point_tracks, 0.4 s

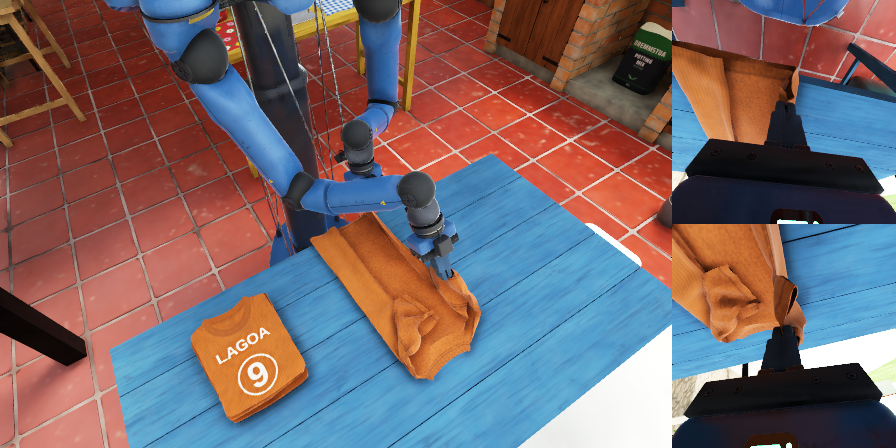R 243 109 863, 38 79 49, 83 -52 19, 2. L 91 -52 1084, 18 76 63, 85 -44 29, 2. Base. Camera 1676, -7 -61 -79
0: (428.7, 229.8, 0.805)
1: (438.5, 273.8, 0.861)
2: (446.1, 268.5, 0.865)
10: (361.3, 169.0, 1.009)
11: (370.4, 203.1, 1.087)
12: (363.9, 206.5, 1.081)
base: (0.000, 0.000, 0.000)

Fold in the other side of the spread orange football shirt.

0: (410.8, 247.2, 0.791)
1: (421.9, 286.7, 0.857)
2: (429.6, 282.3, 0.858)
10: (354.2, 173.8, 1.004)
11: (364.0, 207.2, 1.084)
12: (358.1, 210.4, 1.078)
